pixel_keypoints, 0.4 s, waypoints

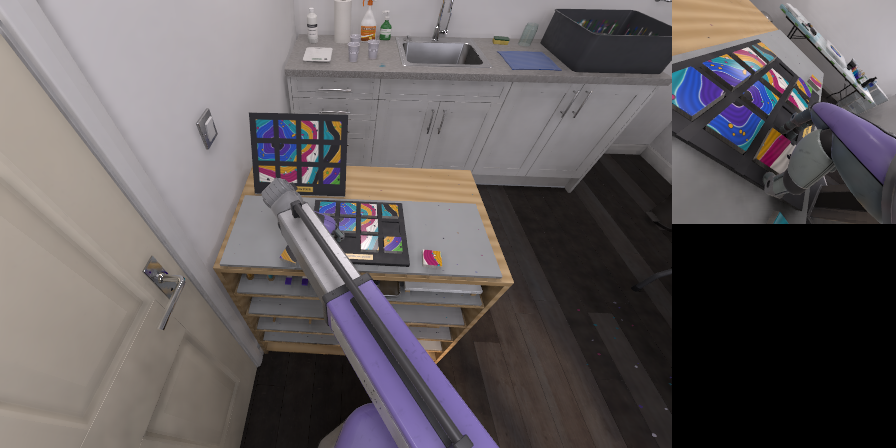R -36 49 892, -1 65 76, 100 5 -3, 62, tips 15 8 122, 24 85 123, 6 86 123, -8 28 68, -17 31 58. Base. Camera 751, 0 -65 -76

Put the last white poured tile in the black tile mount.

R486479490472518491502520491t500498500i500501500m500501500r499503509l500500509 B500500500
